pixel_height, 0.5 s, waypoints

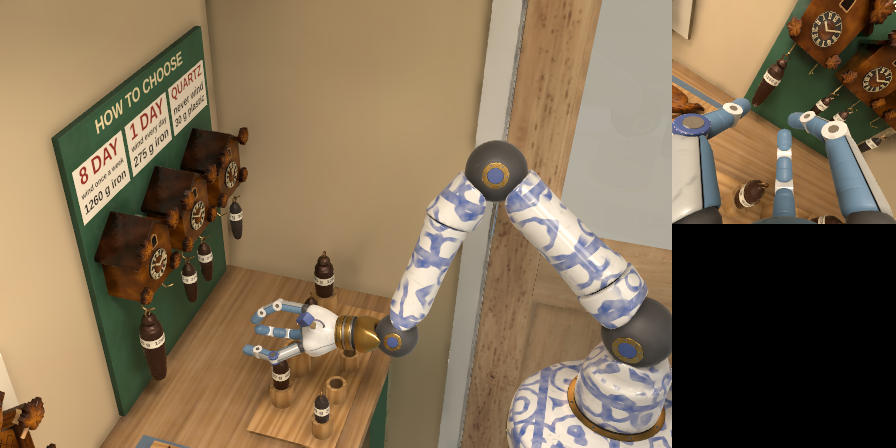R -136 941 999, -96 16 24, 22 -10 97, 36, tips 0 -51 147, 12 7 147, -11 7 146. Base. Camera 1161, 0 58 81, 100 0 0

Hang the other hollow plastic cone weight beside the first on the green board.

R317354179493510498501t500500500i499500499m500499500 B500500500
